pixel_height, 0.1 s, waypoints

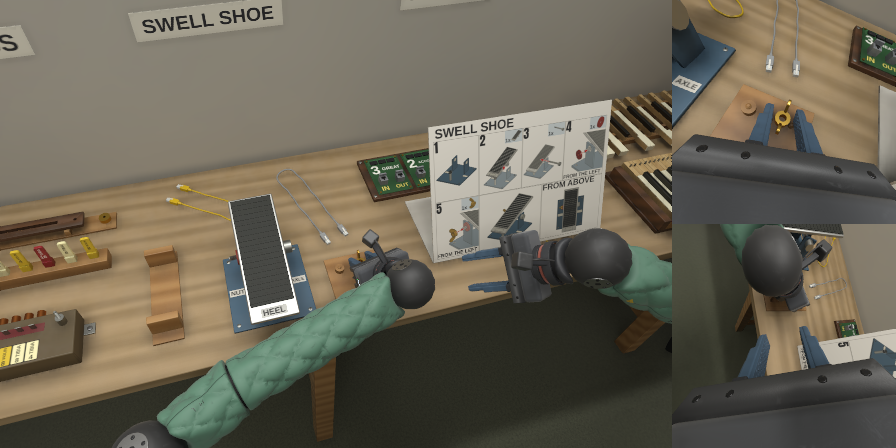R 259 716 493, -67 67 33, -21 -60 77, 43. L 70 855 618, -36 62 70, 89 0 46, 29. Base. Camera 881, 1 77 64, 100 -2 0

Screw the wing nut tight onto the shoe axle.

R473271166500499501500 L361259027501500500471 B500500500
